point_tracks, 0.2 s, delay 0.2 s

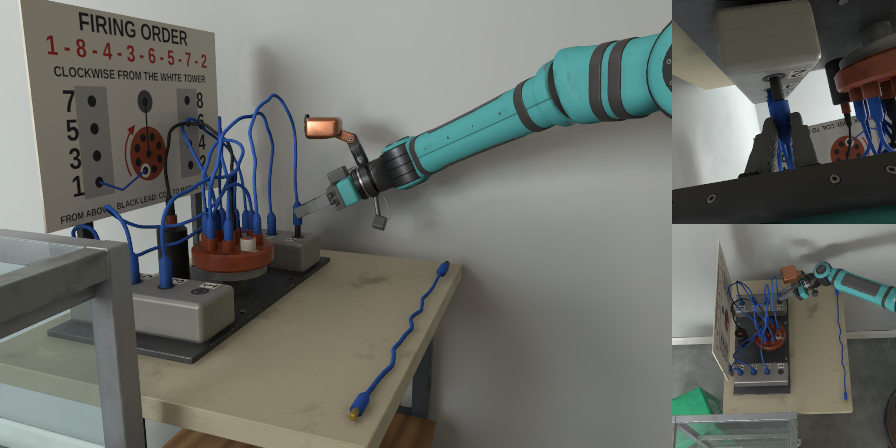R -66 -27 1090, -89 39 22, -14 22 -96, 15. Camera 1142, 0 -97 -22
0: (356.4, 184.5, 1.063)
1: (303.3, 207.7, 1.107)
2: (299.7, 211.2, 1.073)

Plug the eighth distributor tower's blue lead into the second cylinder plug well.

0: (355.2, 191.1, 1.067)
1: (301.8, 215.4, 1.104)
2: (299.8, 217.5, 1.085)
